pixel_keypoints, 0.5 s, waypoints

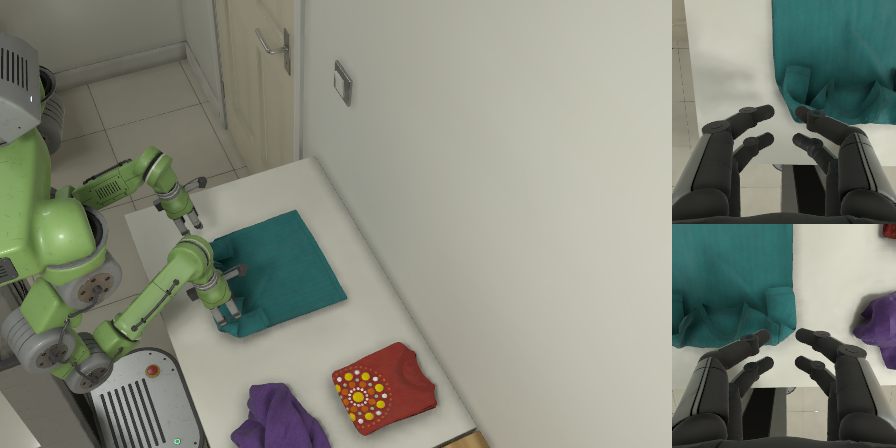R -260 199 1746, 17 51 84, 42 73 -53, 27, tips 18 -22 146, 18 21 146, -18 21 146, -18 -21 146. L -375 -3 1894, 17 51 84, 42 73 -53, 22, tips 18 19 146, 18 -19 145, -18 -19 145, -18 19 145. Base. Camera 1658, 5 -61 -79

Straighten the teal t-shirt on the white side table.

R459554550460578546469604545t500500500i500502501m500502501r500497501 L417431546427483542420463543t501504501i500496501m500497501r500504501 B500500500
